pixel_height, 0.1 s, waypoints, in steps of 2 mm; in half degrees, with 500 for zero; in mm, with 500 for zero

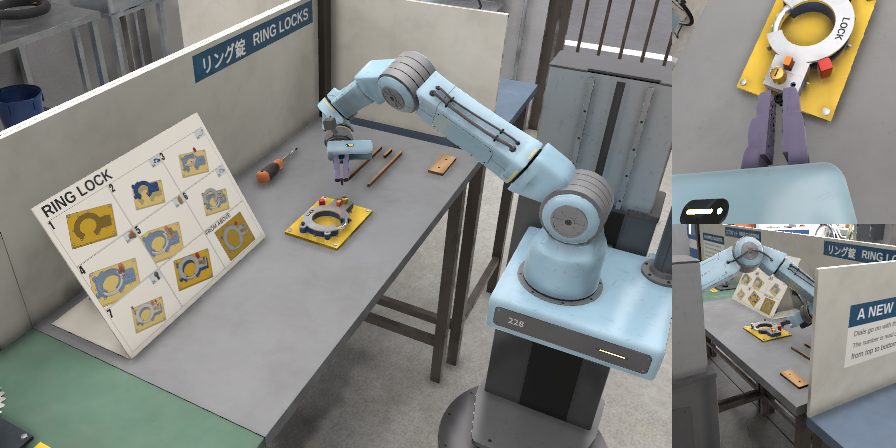R 9 761 1346, 2 49 -87, -100 2 -1, 8. Camera 1679, 0 55 83, 100 0 0

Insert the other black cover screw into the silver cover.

R335178456496499501493
